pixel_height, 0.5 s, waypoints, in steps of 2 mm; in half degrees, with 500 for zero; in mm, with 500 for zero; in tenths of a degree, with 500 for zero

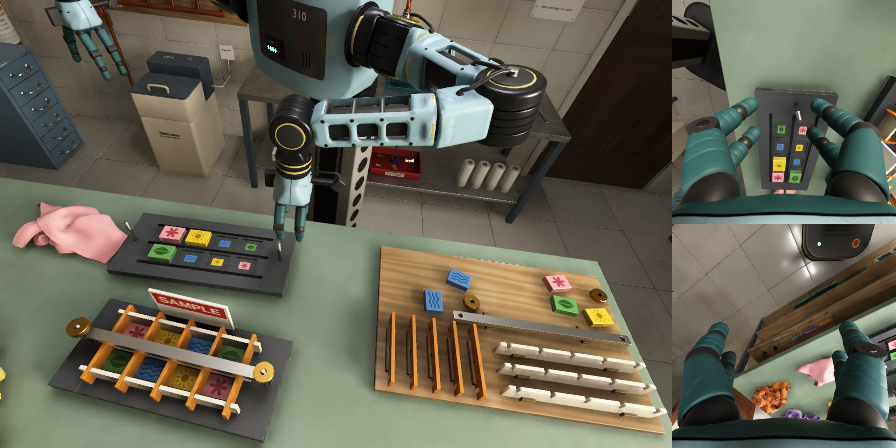R -525 404 820, 0 100 0, 79 0 -61, 112, tips 19 -66 131, 19 66 131, -19 66 131, -19 -66 131. L -48 521 461, -3 100 0, -5 0 -100, 54, tips 18 35 131, 19 -35 131, -19 -35 131, -19 35 131. Base. Camera 1500, 6 75 66, 100 -7 0

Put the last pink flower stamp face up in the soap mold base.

R098062548500500500500t500500500i500500500m500500500r500500500 L396234486501493498501t500500500m500499500r500501500 B500500500
